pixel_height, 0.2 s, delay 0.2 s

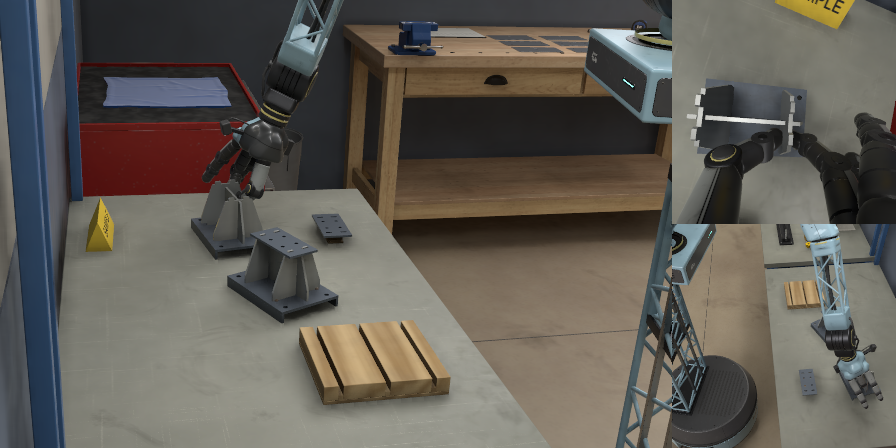R -169 651 1757, -38 92 -7, -43 -11 90, 0, tips 0 -12 174, 30 100 175, 0 8 177, -30 100 175. Camera 722, 2 37 93, 100 -5 0

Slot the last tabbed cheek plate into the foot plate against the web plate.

R236198070500511500500t500527484i500500500m500461475r500500500
